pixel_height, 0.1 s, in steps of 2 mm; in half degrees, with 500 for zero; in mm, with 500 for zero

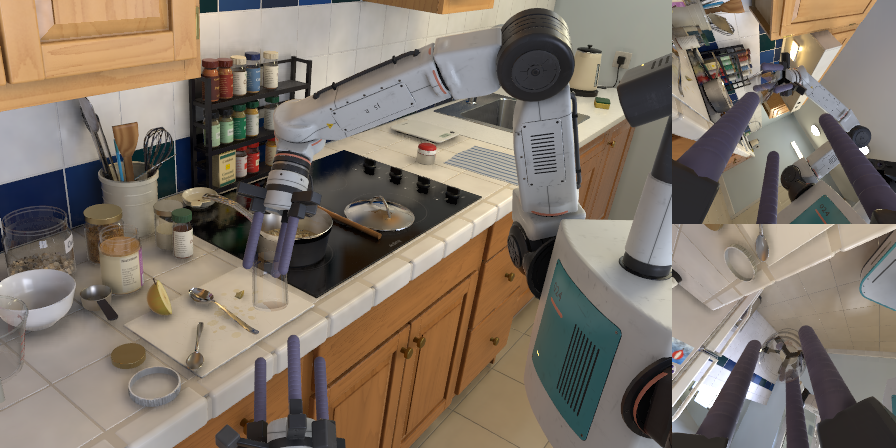R -69 513 865, -13 77 -62, 28 63 72, 53. L -20 561 698, -10 -47 88, 5 -88 -47, 82. Camera 1618, 3 44 90, 100 -8 0

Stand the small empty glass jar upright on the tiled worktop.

R251257547518492507490 L290361529500500500500
